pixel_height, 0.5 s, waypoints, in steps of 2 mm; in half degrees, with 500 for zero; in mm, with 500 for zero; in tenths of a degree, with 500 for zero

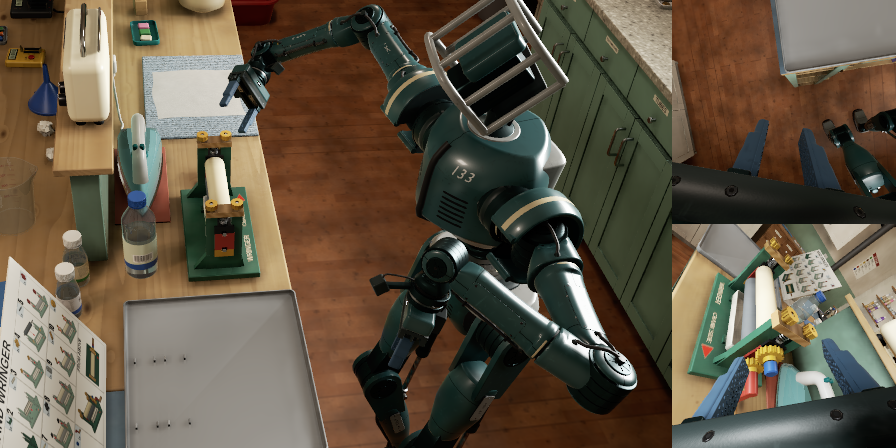R -134 1227 1800, -30 27 -91, -49 -86 -10, 80. L 210 1159 1019, -24 96 -12, 17 16 97, 34. Base. Camera 2286, 6 65 76, 100 -9 0

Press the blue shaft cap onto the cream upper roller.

R241105543500500500500 L396352563 B500500500
